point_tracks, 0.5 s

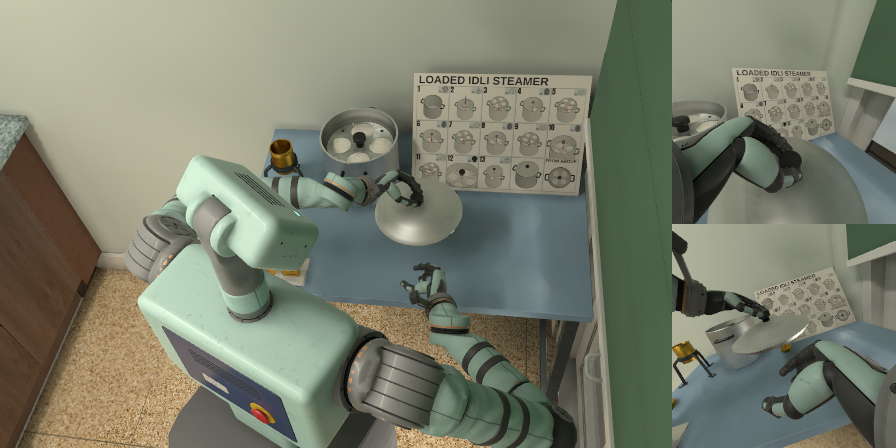R 164 113 1526, -63 -10 77, 62 -66 42, 22, tips 13 16 104, 13 63 106, 5 37 63. L 178 -60 1571, 81 50 32, -26 78 -57, 22, tips 12 -22 104, 17 -56 105, 3 -58 105. Base. Camera 1412, -12 -61 -78
0: (452.2, 284.4, 1.433)
1: (405.0, 281.7, 1.517)
2: (416.0, 268.5, 1.534)
3: (0.013, 0.016, 0.104)
4: (0.013, 0.063, 0.106)
5: (0.005, 0.037, 0.063)
10: (372.2, 168.4, 1.533)
11: (412.8, 203.4, 1.559)
12: (416.4, 189.1, 1.583)
13: (0.012, -0.022, 0.104)
14: (0.017, -0.056, 0.105)
15: (0.003, -0.058, 0.105)
base: (0.000, 0.000, 0.000)

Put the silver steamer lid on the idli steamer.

0: (452.0, 284.5, 1.433)
1: (404.8, 281.8, 1.517)
2: (415.9, 268.6, 1.534)
3: (0.013, 0.015, 0.105)
4: (0.012, 0.064, 0.106)
10: (352.5, 125.9, 1.554)
11: (395.2, 154.2, 1.593)
12: (395.7, 145.4, 1.609)
13: (0.015, -0.048, 0.095)
14: (0.017, -0.038, 0.099)
15: (0.003, -0.049, 0.103)
